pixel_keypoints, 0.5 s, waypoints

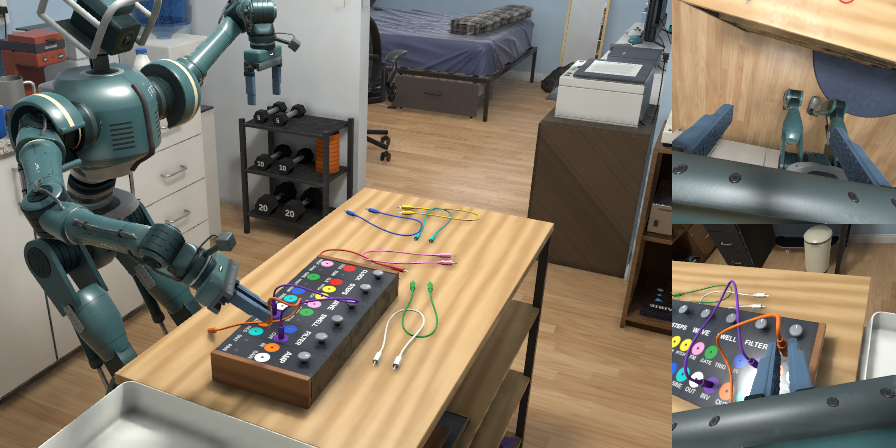R -127 153 1288, 79 56 27, 2 42 -91, 10. L -184 -332 1896, -1 91 41, -45 36 -82, 110. Base. Camera 1621, 1 -91 -41

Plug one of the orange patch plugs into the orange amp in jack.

R375598533429646528429655536 L426236500 B500500500
